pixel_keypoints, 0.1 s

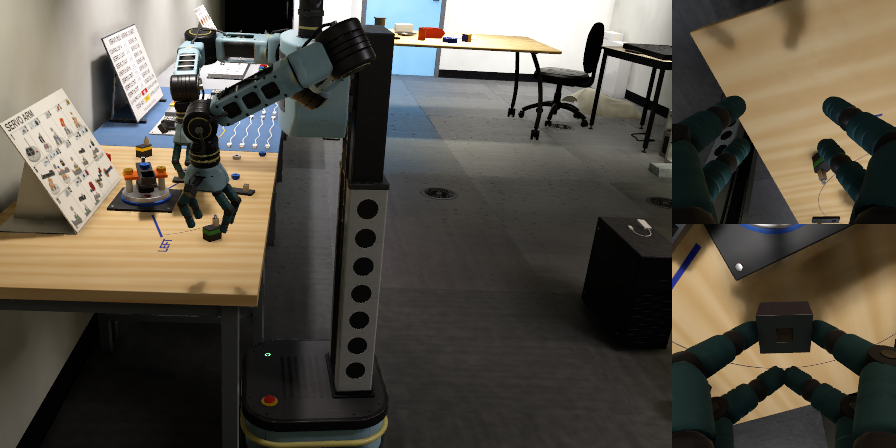R -378 -138 1819, 2 94 35, 36 -33 87, 30, tips 19 -22 130, 19 24 131, -19 6 125, -19 -6 125. L -260 -9 1432, -2 85 53, -97 -14 20, 54, tips 19 35 131, 19 -35 131, -19 -35 131, -19 35 131. Base. Camera 674, 6 -93 -37

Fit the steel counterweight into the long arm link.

R343336505348405511348399504t500517495i500474490m500494497r500506497 L370415500357488500392496500t500499500i500500500m500500500r500500500
